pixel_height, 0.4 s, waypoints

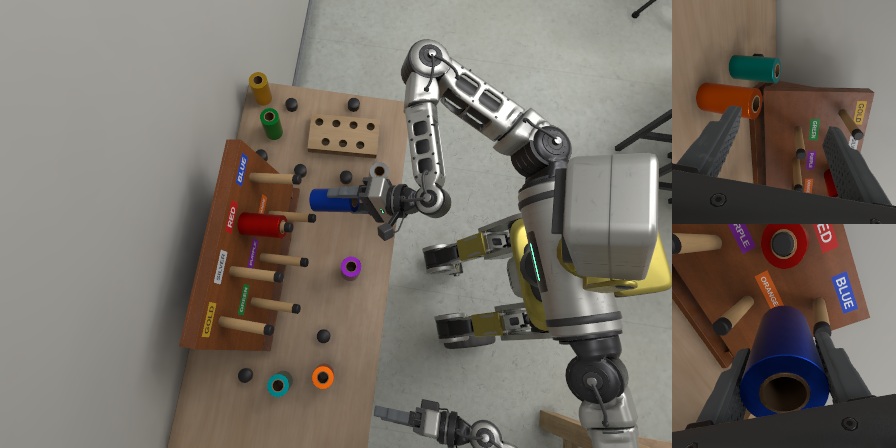R 3 941 278, -89 44 14, -39 -88 27, 52. L 99 1034 -173, -94 31 15, -27 -93 25, 70. Base. Camera 1228, 0 97 23, 100 0 0

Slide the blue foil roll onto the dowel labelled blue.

R336181308503501516494 L383413194500500500500
